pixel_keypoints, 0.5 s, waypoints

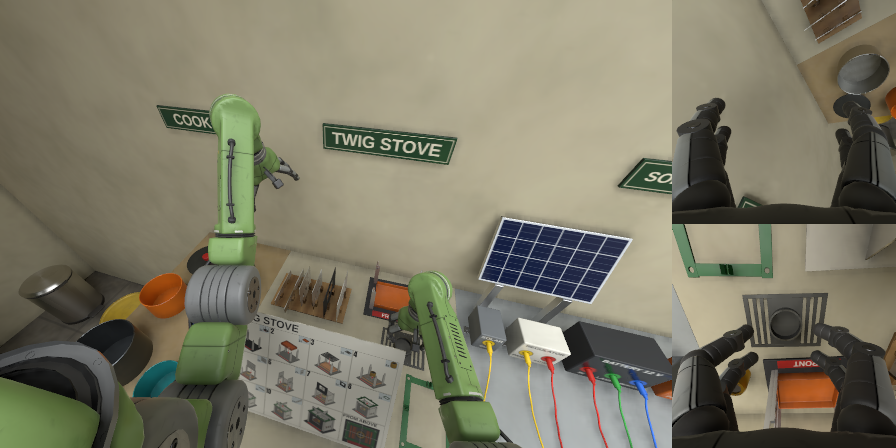R 212 333 718, 0 74 68, -96 -18 21, 65, tips 18 -41 146, 18 40 146, -18 41 146, -18 -40 146. L -180 -100 676, 1 35 94, -75 62 -23, 126, tips 18 74 147, 18 -74 147, -18 -74 147, -18 74 147. Base. Camera 811, 0 -74 -67

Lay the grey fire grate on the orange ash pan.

R573654563578685558553675554t500500500i500500500m500500500r500500500 L421407500 B500500500
